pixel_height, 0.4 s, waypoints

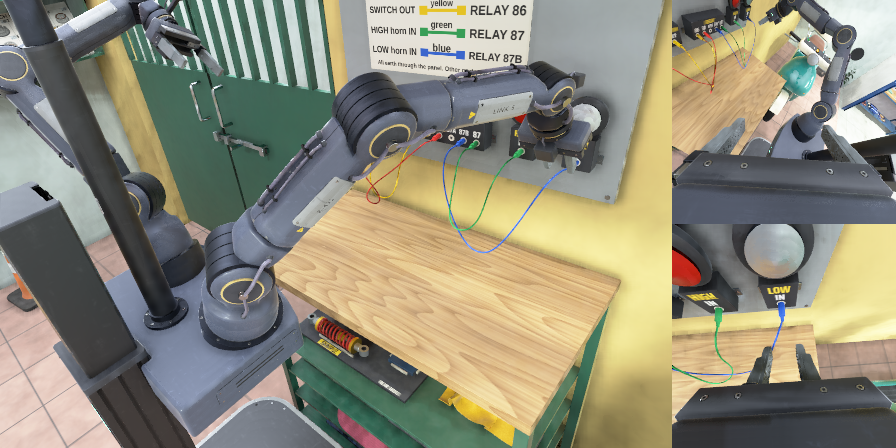R 385 443 808, 38 84 39, 73 -1 -69, 33. L -332 217 1033, 61 58 -54, -35 -42 -84, 110. Base. Camera 783, -7 54 84, 99 13 0

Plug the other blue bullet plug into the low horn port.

R546168358500500502527 L199065566500500500500 B500500500
